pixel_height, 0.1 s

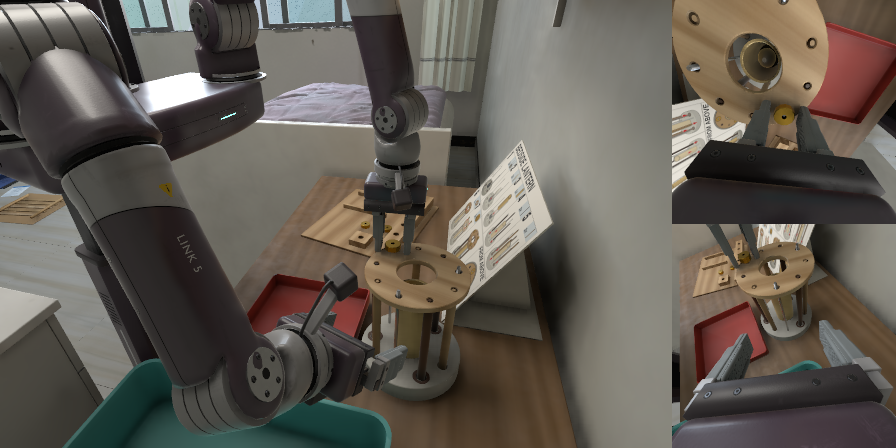R 15 372 333, 47 57 68, 82 1 -57, 94. L 83 372 545, -1 100 0, -97 -1 24, 38. Base. Camera 598, -2 52 86, 100 4 0

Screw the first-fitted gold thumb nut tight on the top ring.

R359339226500500500500 L392243226500444499500 B500500500
